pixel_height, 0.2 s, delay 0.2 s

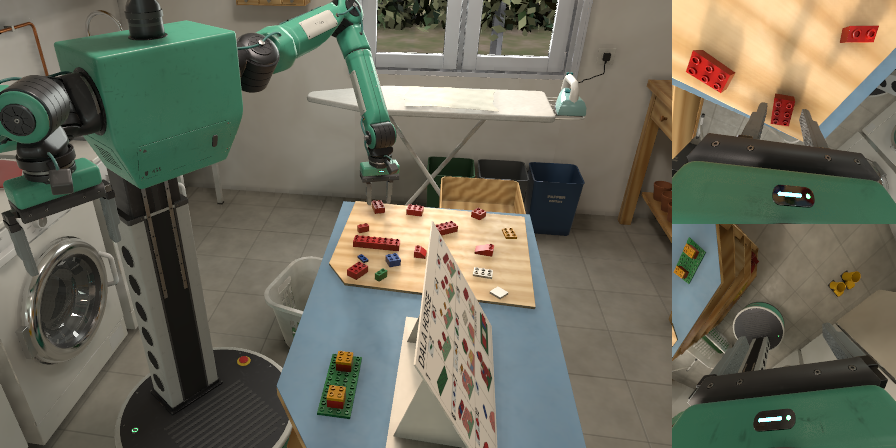R -385 427 672, 0 100 0, -71 0 -71, 110. L 117 792 1500, 0 100 0, -99 0 -16, 49. Base. Camera 840, -1 50 86, 100 2 0

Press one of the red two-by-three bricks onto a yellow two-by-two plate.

R074248413 L378205026500500500500 B500500500
